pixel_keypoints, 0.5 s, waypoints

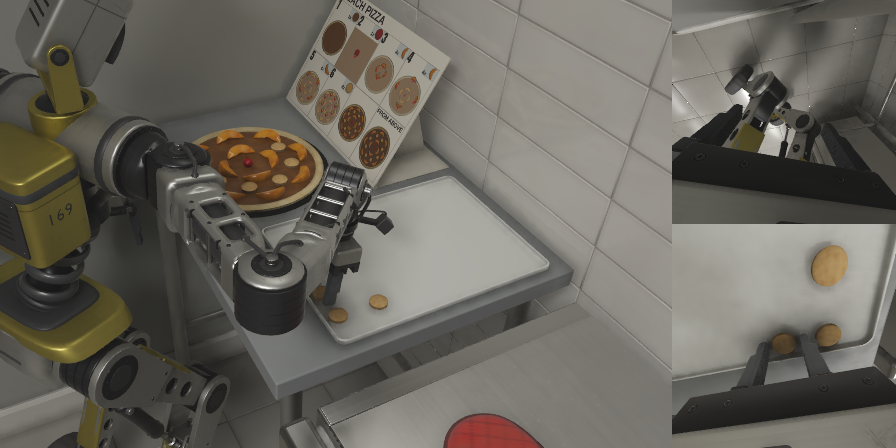R -23 109 1227, -17 81 55, 47 56 -68, 43. L -495 41 1601, 13 87 47, 99 -14 0, 110. Base. Camera 1722, 4 -79 -62

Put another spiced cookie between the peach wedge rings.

R497509500478579498493610502 B500500500
